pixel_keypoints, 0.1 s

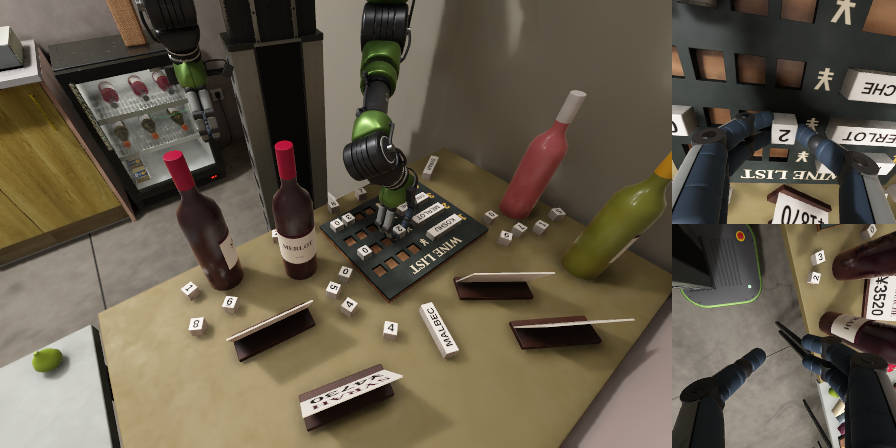R -280 -204 682, 13 88 47, 38 39 -84, 37, tips 0 -28 146, 12 26 146, -12 26 146. L 148 11 726, 14 74 66, 79 -48 38, 20, tips 0 19 145, 12 -18 146, -12 -19 146. Base. Camera 1389, -1 -70 -72

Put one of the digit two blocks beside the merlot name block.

R355272500373359504374364496t500500500i500501501m500501501 L561444501565502498557510505t500499499i500502500m500503500 B500500500
